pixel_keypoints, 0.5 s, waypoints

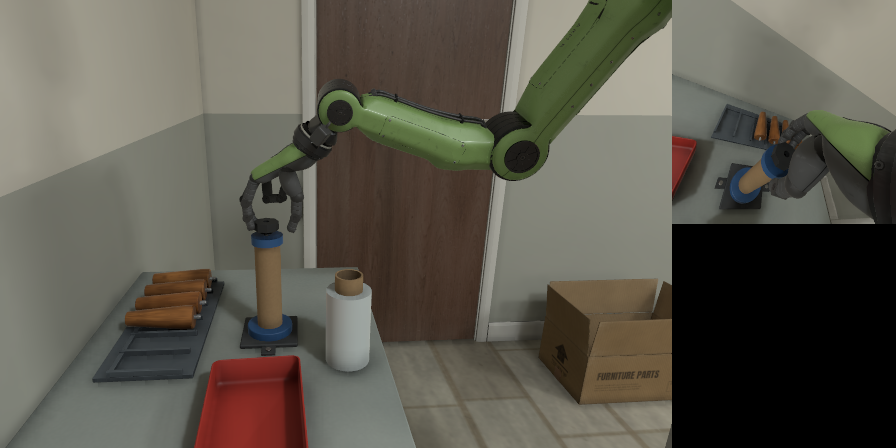R -103 -2 778, -2 95 31, -96 -11 27, 54, tips 15 17 124, 27 84 126, 6 86 126, -10 40 66. Camera 1251, 1 -95 -30

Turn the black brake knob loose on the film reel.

R416396467435506474405503463t500500500i496477496m500478496r500500500
